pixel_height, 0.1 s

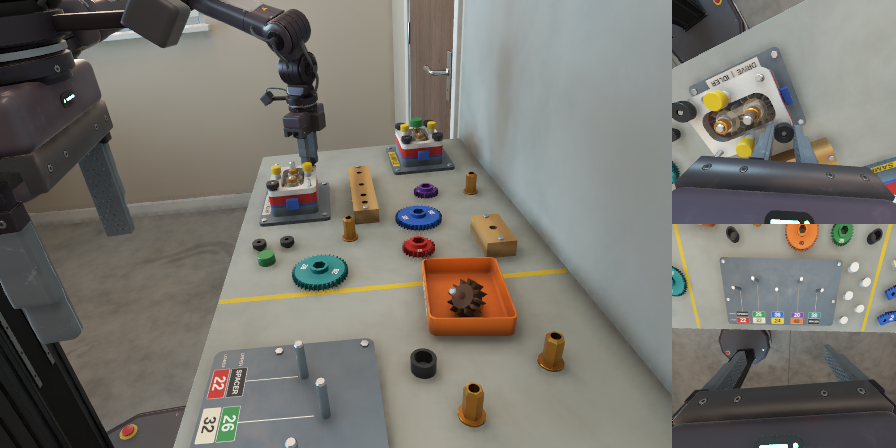R -180 156 253, 0 100 0, 14 0 -99, 110. L -97 384 999, 0 100 0, 44 0 90, 26. Base. Camera 470, -4 49 87, 100 9 0

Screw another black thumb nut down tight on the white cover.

R090261314500500500500 L309159086500559500492 B500500500
